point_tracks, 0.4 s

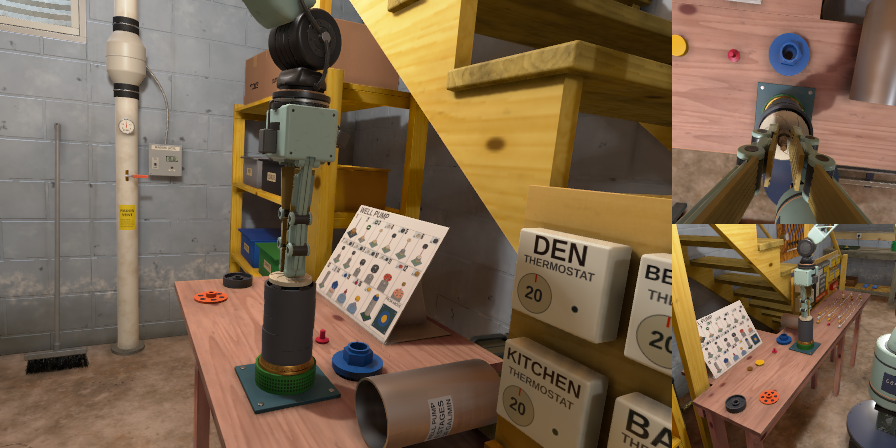R -71 59 698, -7 99 15, 40 17 -90, 16. Camera 386, 7 -99 -15
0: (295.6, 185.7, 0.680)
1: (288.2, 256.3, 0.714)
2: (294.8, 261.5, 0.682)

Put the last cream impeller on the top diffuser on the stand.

0: (295.6, 188.7, 0.681)
1: (286.1, 257.4, 0.725)
2: (297.0, 266.3, 0.672)
